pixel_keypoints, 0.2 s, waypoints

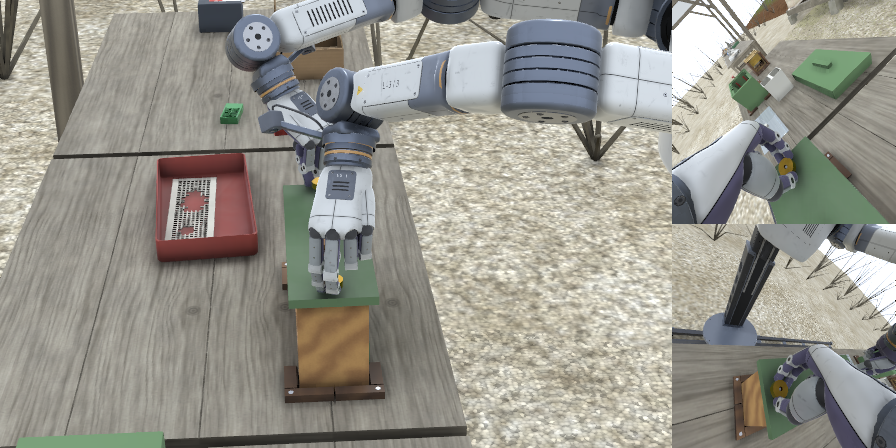R -23 -64 1644, 1 89 46, 81 26 -52, 16, tips 12 30 124, 25 62 126, 6 61 125, -10 40 62, -21 39 56. L -7 66 1385, 1 89 45, 15 -45 88, 18, tips 16 -29 124, 23 -61 125, 6 -63 125, -10 -40 62, -21 -40 55. Base. Camera 850, -1 -89 -45

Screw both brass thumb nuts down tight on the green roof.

R482318501481428500486436500t509533486i496482493m499485493r500500497l500500498 L493448499499574493488584506t501469487i498515494m499515493r500500497l500500498 B500499500
